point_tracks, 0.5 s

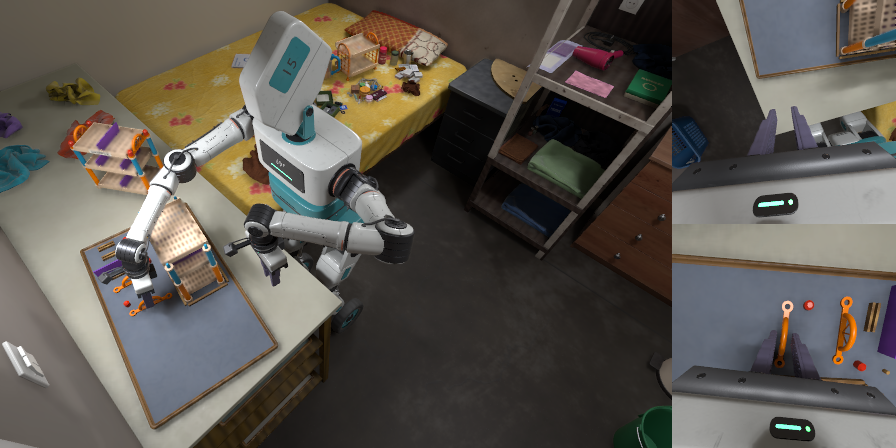R -613 247 1255, -17 66 73, -53 -69 50, 27. L -179 147 1079, -3 60 80, -59 -65 47, 27. Base. Camera 1218, 3 -60 -80
0: (139.9, 278.1, 1.168)
1: (149.1, 304.5, 1.243)
2: (145.0, 293.1, 1.267)
10: (266.3, 252.4, 0.984)
11: (266.9, 269.6, 1.090)
12: (275.5, 281.7, 1.068)
base: (0.000, 0.000, 0.000)

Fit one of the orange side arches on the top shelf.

0: (139.7, 278.2, 1.168)
1: (147.7, 301.3, 1.250)
2: (146.0, 296.4, 1.261)
